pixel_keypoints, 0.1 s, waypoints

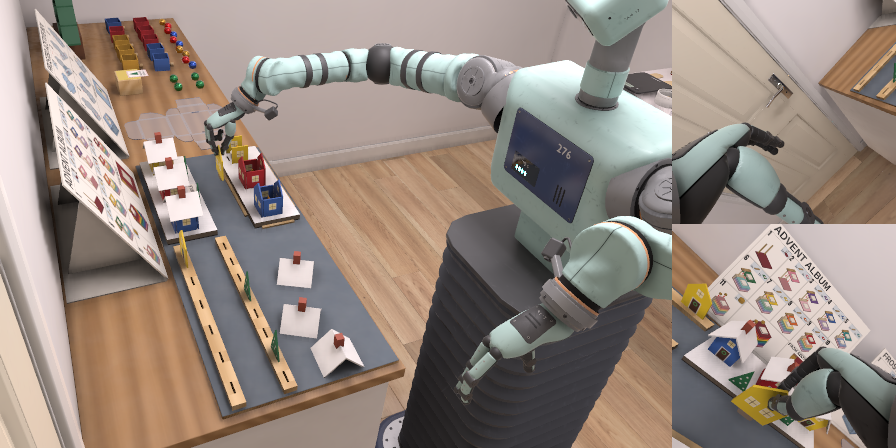R -265 -166 1349, -15 81 57, -94 6 -33, 0, tips 13 34 105, 14 45 105, 5 37 55. L 194 185 717, -8 79 60, 91 -20 37, 81, tips 13 10 103, 18 -89 104, 3 -90 105. Base. Camera 849, 8 -79 -60

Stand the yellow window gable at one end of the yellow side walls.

R386298547388367545380368545t500506497i501493498m500500501 L685623499 B500500500
